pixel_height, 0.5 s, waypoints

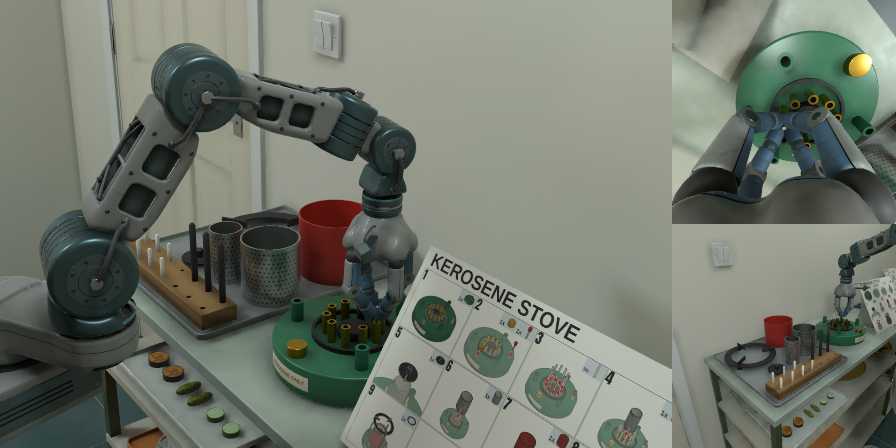R 74 634 1146, 0 100 0, -47 0 88, 4, tips 0 -12 157, 12 0 157, 0 12 158, -12 0 158. Camera 752, 1 40 92, 100 -2 0

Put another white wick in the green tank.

R377305118500500500512t500495500i506500500m500506499r494500500
